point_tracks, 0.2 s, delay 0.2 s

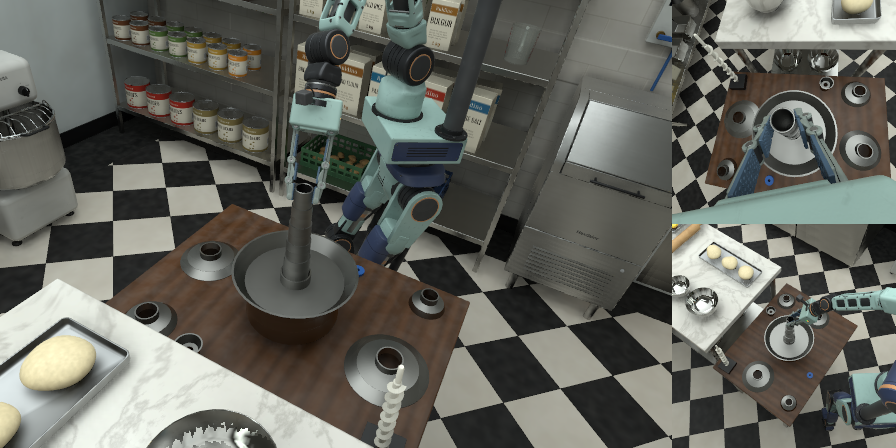R -63 -65 930, -17 98 7, -99 -17 0, 37. Base. Camera 866, 12 -79 -60
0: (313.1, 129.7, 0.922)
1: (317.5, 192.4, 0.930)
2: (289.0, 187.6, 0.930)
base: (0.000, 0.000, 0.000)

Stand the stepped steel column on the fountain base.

0: (313.2, 131.5, 0.926)
1: (314.3, 193.5, 0.933)
2: (292.4, 189.8, 0.934)
